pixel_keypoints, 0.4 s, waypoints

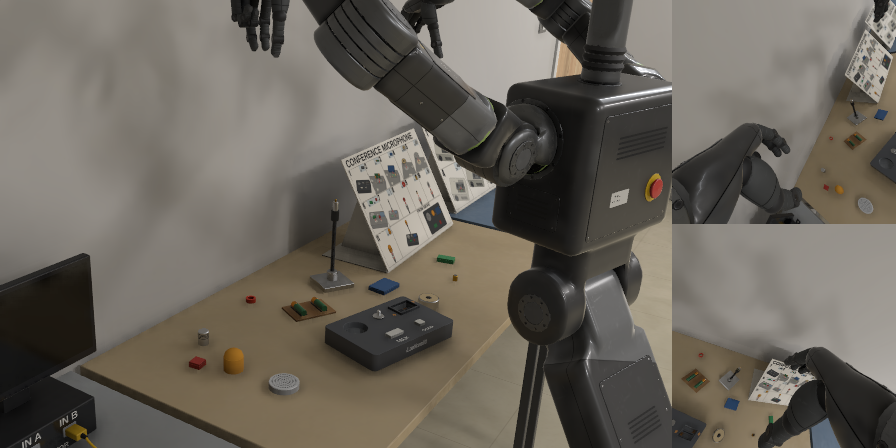R 165 -356 1605, -4 94 35, -65 -29 71, 96, tips 15 -12 123, 21 106 124, 4 106 125, -13 107 122, -28 104 102. L -111 -290 1279, -5 94 35, 45 33 -83, 52, tips 15 -12 124, 24 -77 125, 6 -82 125, -10 -40 66, -22 -39 60. Base. Camera 799, 5 -93 -35

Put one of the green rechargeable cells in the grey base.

R584149499600244499560232499 L475210532475325536470314527t500490500i500506500m501512500r500500501l500500500 B500500500
